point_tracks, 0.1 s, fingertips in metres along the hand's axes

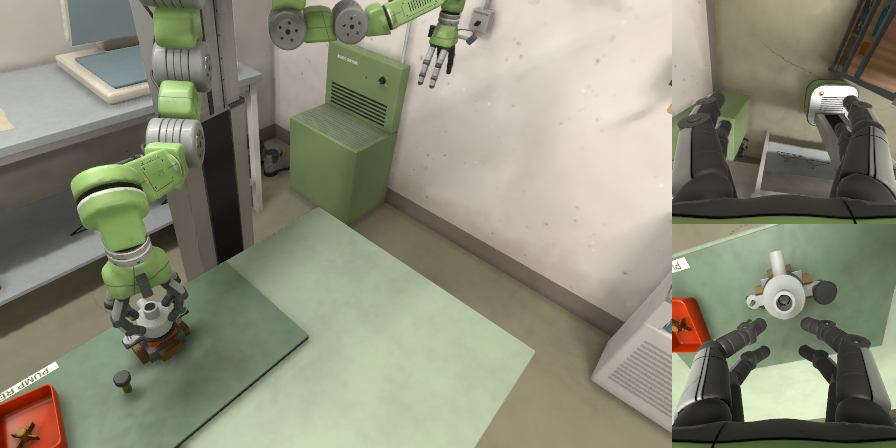R -313 154 700, -8 75 66, 82 -33 47, 37, tips 19 -27 147, 18 27 147, -18 26 146, -18 -26 146. L 308 -461 1267, -8 75 65, -52 53 -67, 126, tips 18 74 147, 18 -74 147, -18 -74 147, -18 74 147. Base. Camera 745, 8 -75 -65
0: (134.9, 265.7, 0.621)
1: (134.5, 320.7, 0.686)
2: (169.0, 306.1, 0.714)
3 thumb: (0.019, -0.027, 0.147)
4 index: (0.018, 0.027, 0.147)
5 middle: (-0.018, 0.026, 0.146)
6 ring: (-0.018, -0.026, 0.146)
10: (444.4, 33.1, 1.189)
11: (425.8, 81.0, 1.218)
12: (442.5, 67.6, 1.316)
13 thumb: (0.018, 0.074, 0.147)
14 index: (0.018, -0.074, 0.147)
15 middle: (-0.018, -0.074, 0.147)
16 ring: (-0.018, 0.074, 0.147)
base: (0.000, 0.000, 0.000)

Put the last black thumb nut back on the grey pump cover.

0: (113.9, 292.5, 0.600)
1: (114.8, 346.9, 0.665)
2: (151.5, 331.6, 0.691)
4 index: (0.018, 0.026, 0.147)
6 ring: (-0.018, -0.026, 0.147)
10: (444.4, 33.1, 1.188)
11: (425.8, 81.1, 1.217)
12: (442.5, 67.6, 1.315)
